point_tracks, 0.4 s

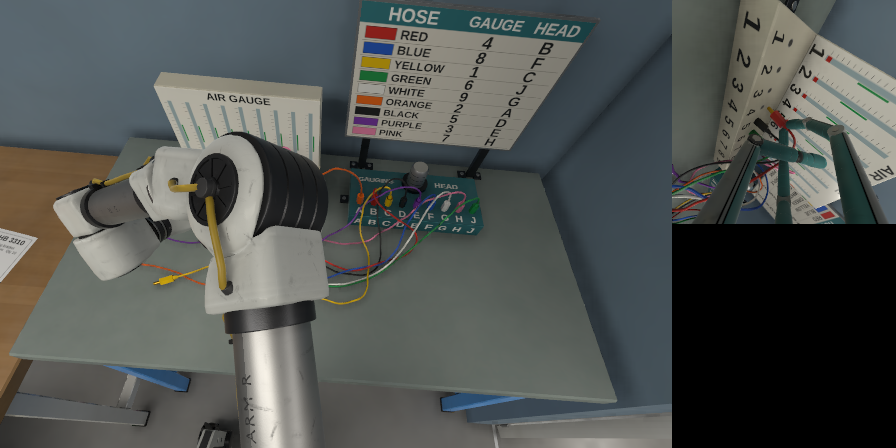R -239 -101 753, 36 -49 80, 13 -82 -56, 34, tips 0 53 154, 8 6 200, -7 3 200. Base. Camera 692, 6 -53 -84
0: (190.9, 201.3, 0.657)
1: (229.0, 188.7, 0.768)
2: (227.8, 167.0, 0.738)
3: (0.000, 0.053, 0.154)
4: (0.008, 0.006, 0.200)
5: (-0.007, 0.003, 0.200)
base: (0.000, 0.000, 0.000)

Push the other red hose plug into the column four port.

0: (187.8, 201.5, 0.663)
1: (228.9, 187.9, 0.768)
2: (226.5, 171.8, 0.748)
3: (0.000, 0.054, 0.154)
4: (-0.004, 0.003, 0.196)
5: (0.006, 0.002, 0.196)
